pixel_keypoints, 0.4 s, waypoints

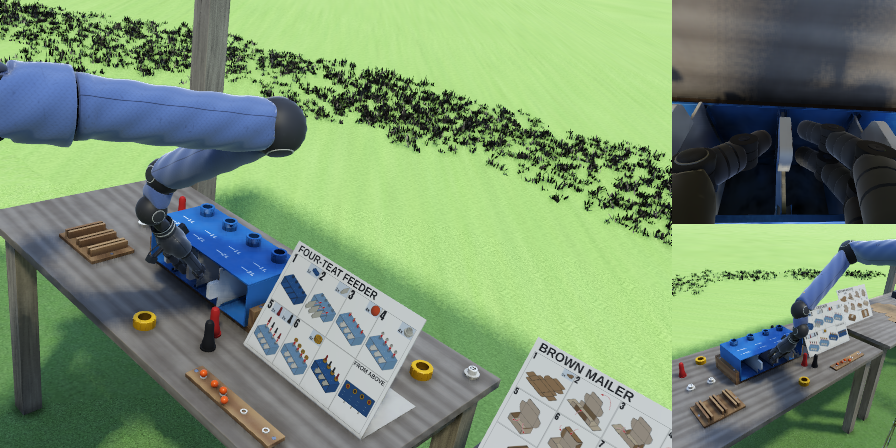R -394 123 1962, 22 60 77, -72 -43 55, 26, tips 0 -25 177, 15 23 178, -15 23 178. Base. Camera 1093, 14 -89 -43

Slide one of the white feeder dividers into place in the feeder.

R330524475354569475342556477t500500500i500500500m500500500 B500500500
